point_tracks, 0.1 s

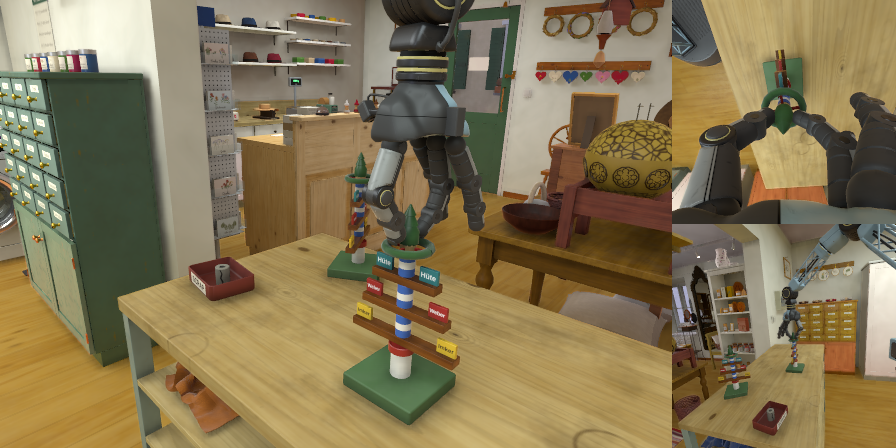R 96 0 588, -2 95 31, 81 -17 56, 21, tips 0 -23 176, 30 94 176, 0 21 177, -30 98 175. Camera 431, 1 -95 -31
0: (416.1, 129.5, 0.551)
1: (397.6, 225.8, 0.577)
2: (420.0, 220.6, 0.600)
3: (0.000, -0.023, 0.176)
4: (0.030, 0.094, 0.176)
5: (0.000, 0.021, 0.177)
6: (-0.030, 0.098, 0.175)

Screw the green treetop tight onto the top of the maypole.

0: (416.0, 128.8, 0.551)
1: (399.4, 222.8, 0.586)
2: (418.5, 221.9, 0.591)
3: (0.000, -0.011, 0.171)
5: (0.000, 0.002, 0.169)
6: (-0.030, 0.097, 0.176)
